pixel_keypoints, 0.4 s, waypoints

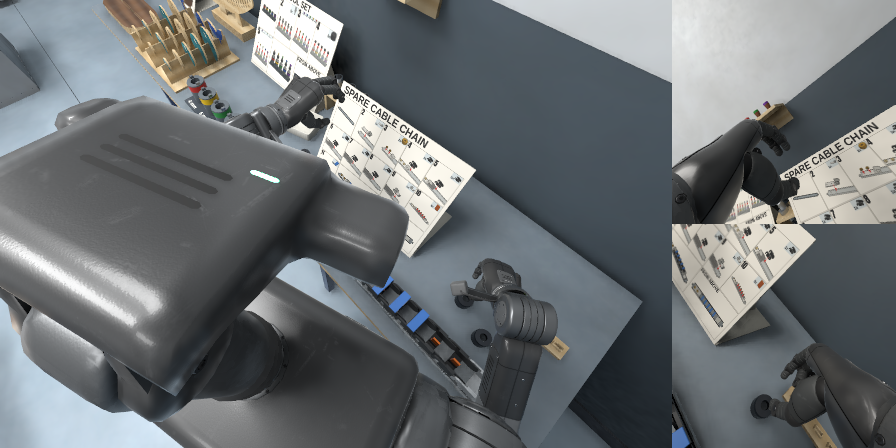R 323 142 715, -3 42 91, 38 -84 40, 20, tips 15 22 124, 15 71 126, 7 44 74, -10 41 66, -22 39 59. L -10 -253 675, 53 -12 84, -47 78 41, 41, tips 15 -19 124, 24 -75 125, 6 -74 125, -10 -40 66, -22 -39 59. Base. Camera 817, -3 -46 -88

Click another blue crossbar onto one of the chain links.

R664569500636600502639580499t500499500i500500500m500500500r500500500l500500500 L462309497489349500503306496t500500500m500499500r500500499l500500500 B500514500
